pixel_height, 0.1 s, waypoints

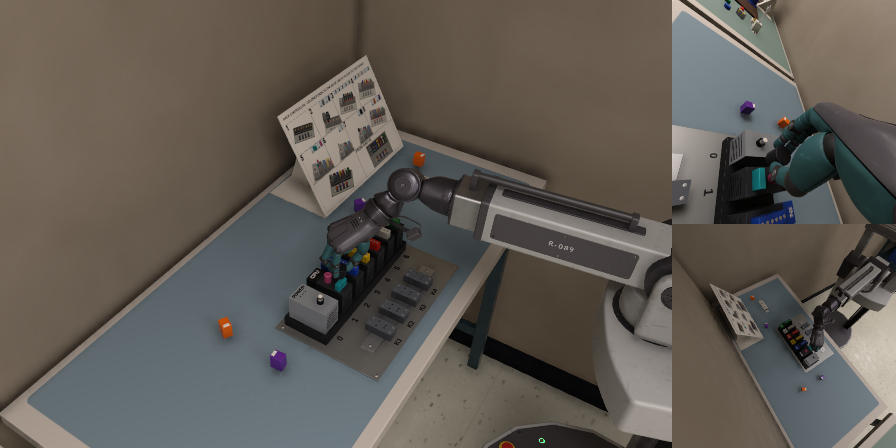R 26 978 998, -17 98 5, -89 -13 -43, 17, tips 15 32 121, 24 64 122, 6 65 122, -8 29 64, -17 31 56. Base. Camera 1142, 1 65 76, 100 -1 0

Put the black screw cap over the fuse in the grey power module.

R328279153500497502485t502513495i498493498m500493498r500500499l501499502 B500500500
